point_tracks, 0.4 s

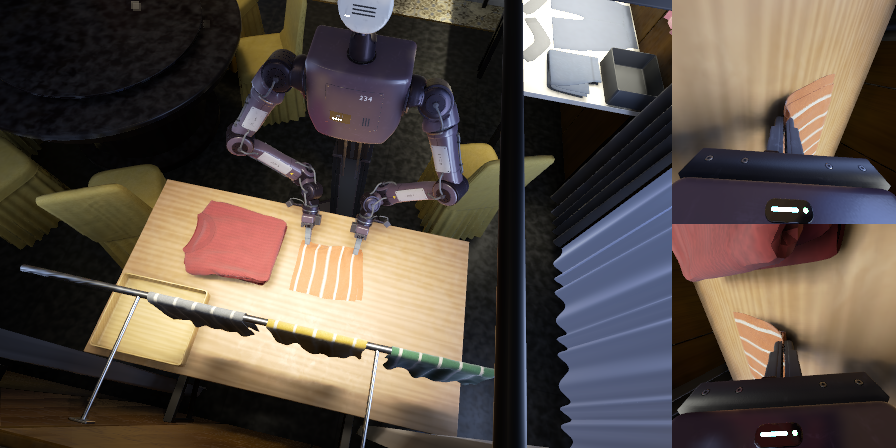R -114 68 1575, -10 95 31, 12 -30 95, 3. L 79 109 1564, -24 92 31, -11 29 -95, 2. Base. Camera 2265, 4 -45 -89
0: (309.2, 211.5, 1.538)
1: (306.2, 240.9, 1.564)
2: (307.2, 239.0, 1.586)
10: (362.8, 222.6, 1.527)
11: (354.7, 251.3, 1.553)
12: (355.0, 249.3, 1.575)
base: (0.000, 0.000, 0.000)

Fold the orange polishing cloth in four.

0: (309.8, 208.5, 1.539)
1: (306.2, 239.0, 1.554)
2: (308.2, 235.4, 1.596)
10: (363.4, 219.7, 1.527)
11: (355.1, 249.3, 1.544)
12: (355.7, 245.4, 1.585)
